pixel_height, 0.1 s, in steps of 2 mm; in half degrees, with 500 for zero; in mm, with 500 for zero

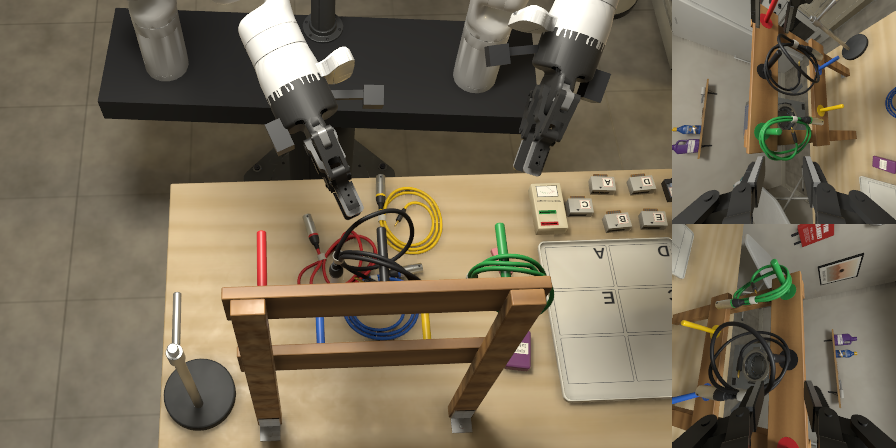R 32 889 483, 43 35 -83, 2 -92 -38, 42. L 257 876 539, -30 54 -79, -2 82 57, 40. Camera 2215, 2 89 45, 100 -2 0

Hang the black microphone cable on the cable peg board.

R341173654515502501503 L531153669
